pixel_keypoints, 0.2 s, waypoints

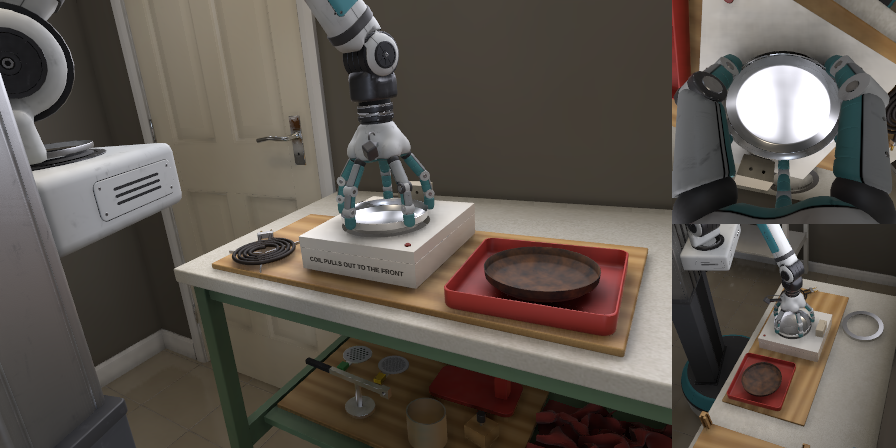R 83 -29 845, 11 95 30, -41 -23 88, 145, tips 0 -81 148, 76 -25 148, 47 64 148, -47 64 148, -77 -25 148. Base. Camera 1211, -12 -94 -31

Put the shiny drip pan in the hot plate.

R540379504570495511527469496t500503501i495502501m497496501r503496501l505502501
